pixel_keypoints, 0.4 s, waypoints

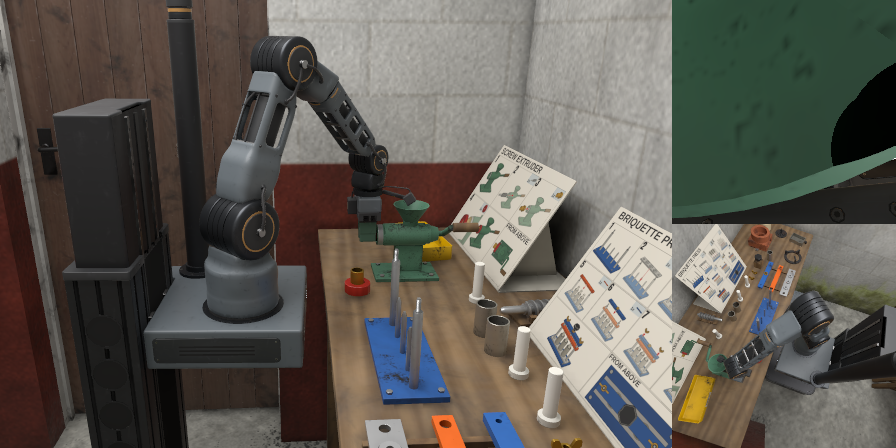R 75 26 1350, 0 95 32, 7 32 -95, 17. Base. Camera 1366, 1 -95 -32

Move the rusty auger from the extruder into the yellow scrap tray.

R511443498510513492511517504 B500500500
